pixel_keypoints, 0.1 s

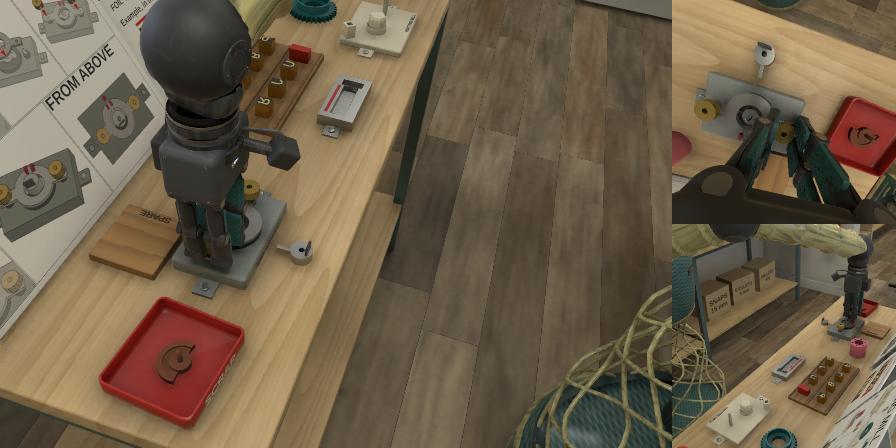R -129 14 678, -8 68 73, -29 69 -67, 21. Camera 567, 8 -68 -73

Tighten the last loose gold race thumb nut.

R371391500386512488372527512
